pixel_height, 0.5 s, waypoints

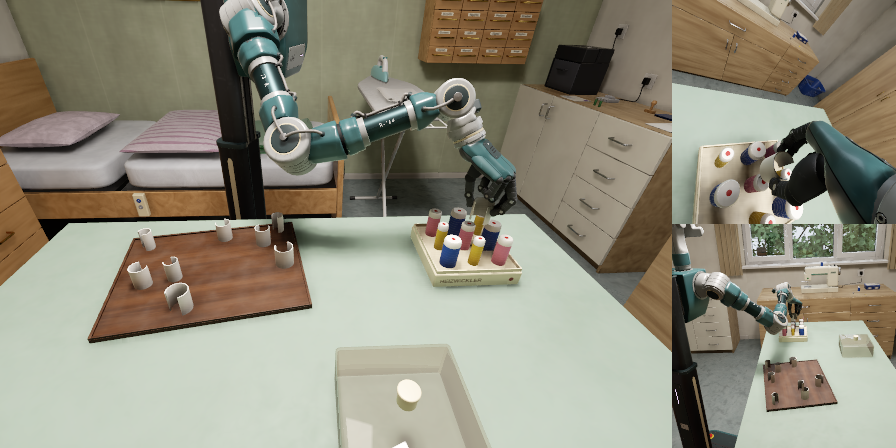R 315 336 614, -1 100 0, 82 0 -57, 34, tips 15 22 124, 24 70 125, 6 70 125, -10 43 56, -22 42 51. Base. Camera 487, 1 54 84, 100 -3 0

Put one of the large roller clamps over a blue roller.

R501202150500500499486t501512498i499494498m500496499r500500500l500500500 B500500499
